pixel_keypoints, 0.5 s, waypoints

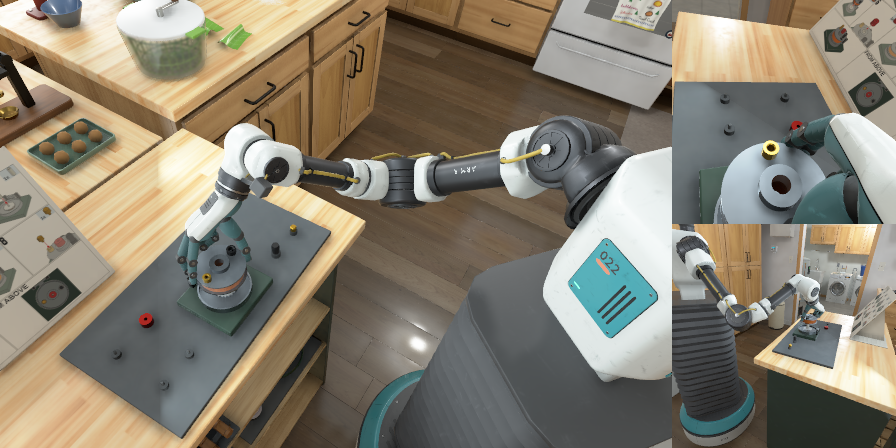R -212 75 812, 10 84 53, -89 32 -33, 84, tips 15 -2 125, 24 101 126, 6 94 125, -10 42 56, -22 41 51. Camera 798, 6 -63 -77

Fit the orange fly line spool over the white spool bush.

R368483513408553508362577515t500520501i499491502m500487499r500499500l501500501
